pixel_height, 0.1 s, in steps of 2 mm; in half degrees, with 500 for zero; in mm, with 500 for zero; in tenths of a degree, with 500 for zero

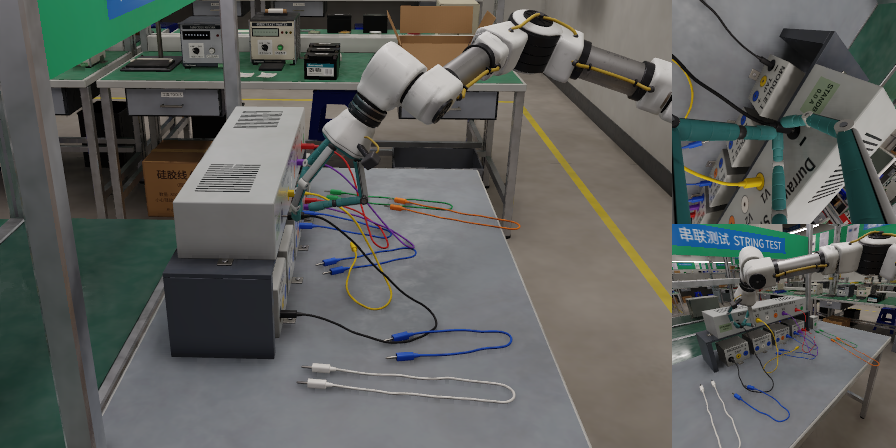R -70 484 1163, -55 83 2, -83 -55 3, 12, tips 0 -16 168, 10 -4 195, -9 -5 194. Base. Camera 1460, 0 40 92, 100 0 0

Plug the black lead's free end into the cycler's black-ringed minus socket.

R283211489500500500508t500500500i475498490m525500490 B500500500
